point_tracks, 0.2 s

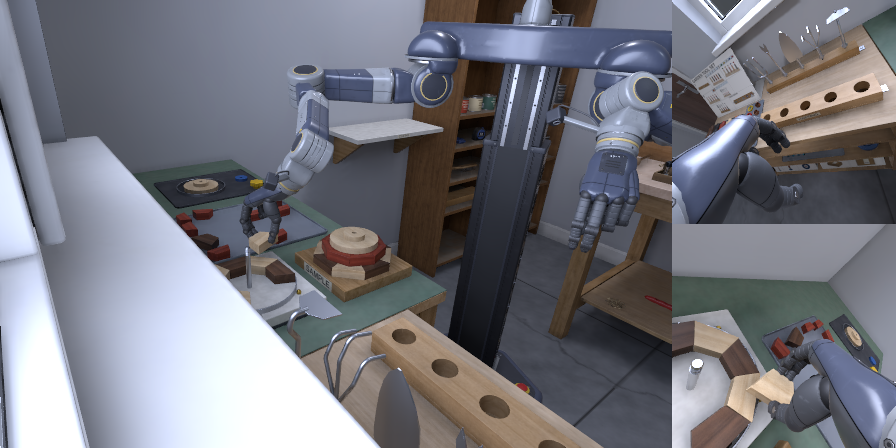R -164 25 967, -4 91 42, -90 -22 39, 33, tips 15 23 124, 24 72 125, 6 71 125, -10 43 56, -22 42 51. L 403 18 713, -4 91 42, 50 -35 80, 52, tips 15 -14 124, 24 -80 125, 7 -80 125, -10 -40 66, -22 -39 60. Base. Camera 533, 4 -91 -42
0: (259.5, 183.4, 0.916)
1: (271.4, 237.0, 0.956)
2: (251.4, 231.5, 0.977)
3: (0.015, 0.023, 0.124)
4: (0.024, 0.072, 0.125)
5: (0.006, 0.071, 0.125)
6: (-0.010, 0.043, 0.056)
7: (-0.022, 0.042, 0.051)
10: (602.2, 163.6, 0.662)
11: (581.2, 226.3, 0.741)
12: (579.2, 242.4, 0.685)
13: (0.015, -0.014, 0.124)
14: (0.024, -0.080, 0.125)
15: (0.007, -0.080, 0.125)
16: (-0.010, -0.040, 0.066)
17: (-0.022, -0.039, 0.060)
base: (0.000, 0.000, 0.000)

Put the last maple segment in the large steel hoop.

0: (266.7, 193.0, 0.873)
1: (276.4, 247.7, 0.917)
2: (260.3, 244.1, 0.929)
3: (0.019, 0.064, 0.106)
4: (0.021, 0.049, 0.118)
5: (0.005, 0.049, 0.115)
6: (-0.011, 0.043, 0.056)
7: (-0.021, 0.042, 0.051)
10: (602.4, 163.6, 0.663)
11: (581.3, 226.2, 0.742)
12: (579.2, 242.3, 0.685)
16: (-0.010, -0.041, 0.066)
17: (-0.021, -0.039, 0.060)
